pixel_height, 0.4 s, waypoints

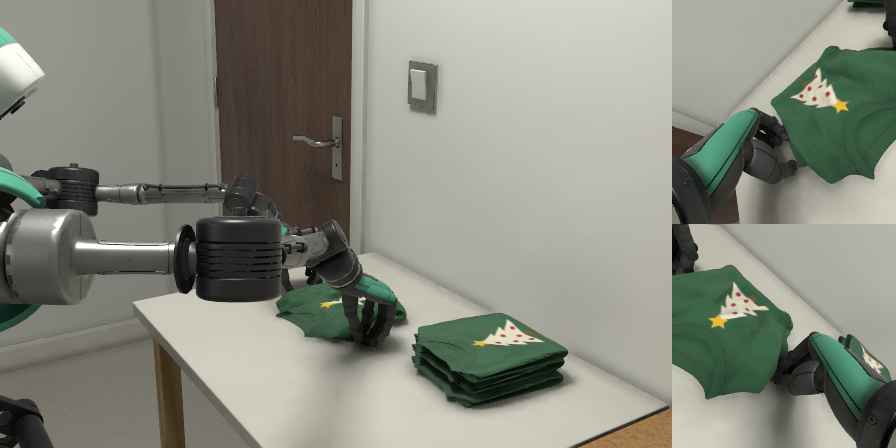R 49 577 1197, -2 100 5, 79 -2 61, 0, tips 16 39 125, 22 52 126, 3 49 125, -13 47 122, -28 49 109. L -63 575 1402, 4 100 -3, -94 3 -34, 32, tips 15 -24 124, 21 -70 125, 4 -71 126, -13 -71 122, -28 -73 110. Base. Camera 593, 0 30 95, 100 -1 0

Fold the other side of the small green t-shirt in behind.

R362334014500500500501t505538480i498478490m501491495r500500500l500500500 L303289017500500500499t500500500i500500500m500500500r500500500l500500500 B500500500
